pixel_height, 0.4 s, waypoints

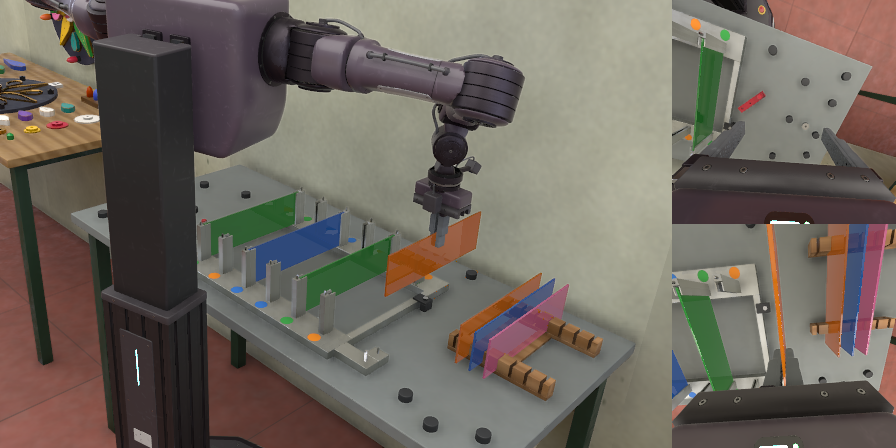R 248 677 1346, 0 100 0, 72 0 -69, 4. L -371 624 1786, 0 100 0, -86 0 51, 110. Base. Camera 891, 2 44 90, 100 -6 0

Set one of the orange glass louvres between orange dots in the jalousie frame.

R383229207500500501496 L176130266 B500500500
